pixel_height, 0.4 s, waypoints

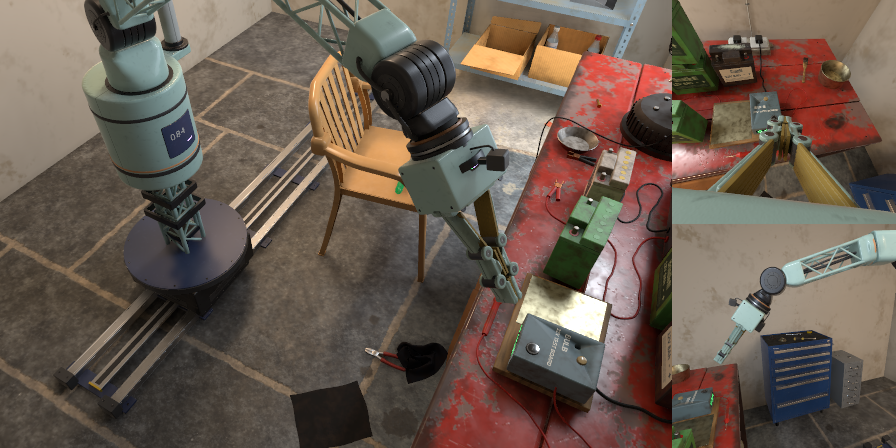R 253 628 457, 45 77 -45, -71 0 -70, 0. Camera 822, 0 73 68, 100 0 0

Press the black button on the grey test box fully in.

R541318161496501496500
